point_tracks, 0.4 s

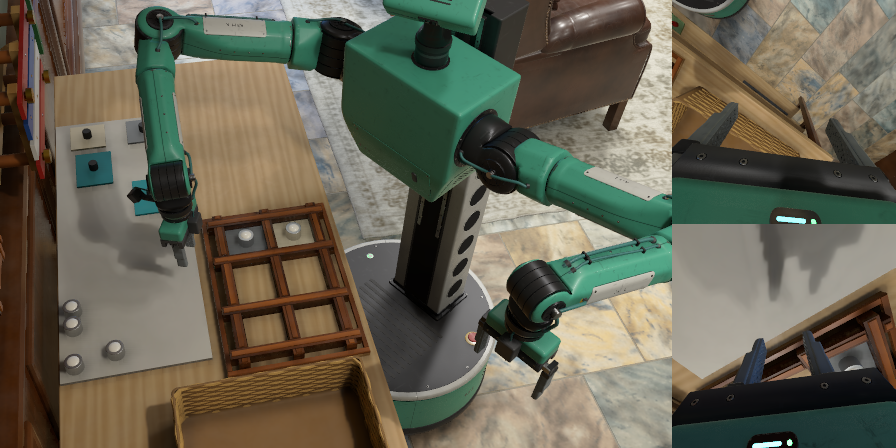R -321 59 1729, 2 68 73, 16 -72 67, 46. L 287 238 1341, -5 67 74, 69 55 -46, 110. Base. Camera 2195, 5 -67 -74
0: (175.9, 211.6, 1.641)
1: (180.7, 262.2, 1.707)
2: (189.5, 239.1, 1.751)
10: (523.6, 324.7, 1.252)
11: (539.5, 392.1, 1.311)
12: (477.4, 342.4, 1.371)
base: (0.000, 0.000, 0.000)

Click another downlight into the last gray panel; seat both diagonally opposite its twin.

0: (150.6, 218.6, 1.627)
1: (151.7, 269.1, 1.692)
2: (170.3, 248.3, 1.733)
10: (523.6, 324.8, 1.252)
11: (539.6, 392.2, 1.311)
12: (477.4, 342.4, 1.371)
